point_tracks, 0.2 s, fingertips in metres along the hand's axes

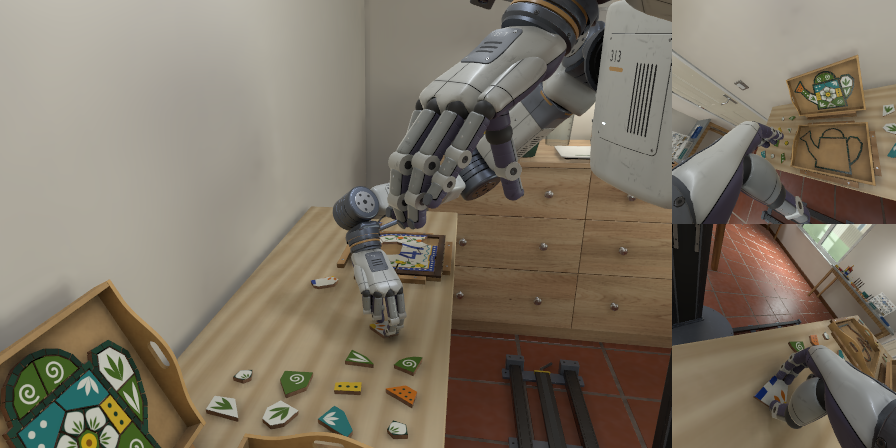R 93 184 1033, 2 94 34, 36 31 -88, 31, tips 15 24 125, 24 70 125, 6 70 125, -10 40 66, -22 39 60. L 104 -23 466, 3 94 33, 91 -16 39, 96, tips 15 12 123, 21 -106 124, 4 -106 125, -13 -107 122, -28 -104 102. Base. Camera 1338, -3 -94 -33
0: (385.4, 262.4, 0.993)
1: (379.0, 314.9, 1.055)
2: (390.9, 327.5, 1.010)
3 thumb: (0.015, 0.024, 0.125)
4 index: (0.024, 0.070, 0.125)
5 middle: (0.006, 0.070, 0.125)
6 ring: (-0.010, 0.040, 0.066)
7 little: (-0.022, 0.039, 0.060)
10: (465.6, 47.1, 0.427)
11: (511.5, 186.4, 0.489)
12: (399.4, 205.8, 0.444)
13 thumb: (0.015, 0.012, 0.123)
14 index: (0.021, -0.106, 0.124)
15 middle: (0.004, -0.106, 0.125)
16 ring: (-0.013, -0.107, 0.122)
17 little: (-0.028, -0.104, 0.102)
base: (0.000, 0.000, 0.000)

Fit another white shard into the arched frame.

0: (385.3, 262.8, 0.994)
1: (380.8, 317.1, 1.049)
2: (388.8, 325.6, 1.019)
3 thumb: (0.015, 0.027, 0.124)
4 index: (0.024, 0.070, 0.124)
5 middle: (0.006, 0.069, 0.124)
6 ring: (-0.010, 0.041, 0.066)
7 little: (-0.021, 0.039, 0.060)
10: (464.9, 47.3, 0.427)
11: (511.0, 186.5, 0.489)
12: (398.8, 206.0, 0.444)
